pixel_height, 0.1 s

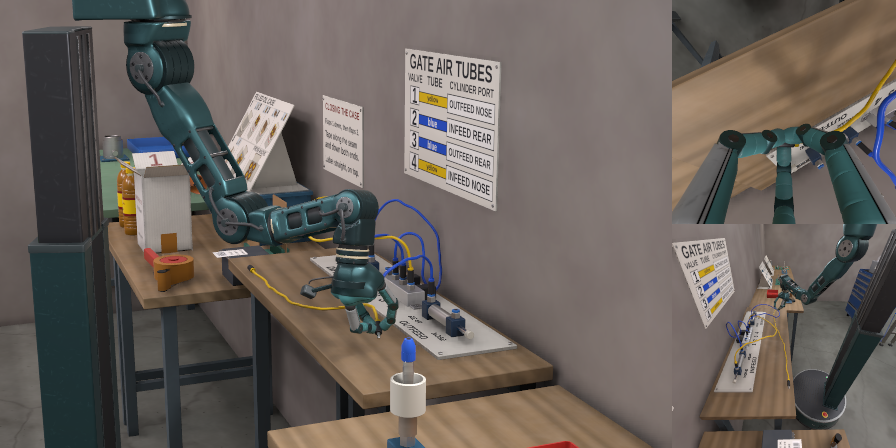R 65 633 1832, 28 88 39, 45 -48 75, 5, tips 0 -6 147, 6 4 148, -16 9 152. Base. Camera 697, 0 23 97, 100 1 0

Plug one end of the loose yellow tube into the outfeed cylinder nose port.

R379321070514511493528t500522483i469482469m542476462
